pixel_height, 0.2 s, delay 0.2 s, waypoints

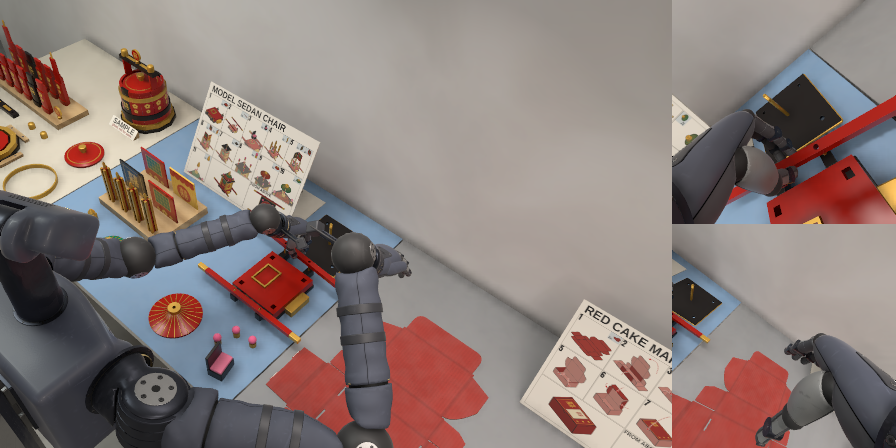R 128 981 758, 0 100 0, 64 0 77, 96, tips 15 -12 123, 21 106 124, 4 106 125, -13 107 122, -28 104 102. L -30 1279 1091, 0 100 0, -65 0 -76, 9, tips 15 -32 125, 24 -55 126, 6 -57 125, -10 -43 56, -22 -41 51. Camera 1353, 4 73 68, 100 -6 0

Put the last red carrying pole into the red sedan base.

R371283372500500500500 L297251072501497499491t503484495i498509497m500506497r500501501l501501501
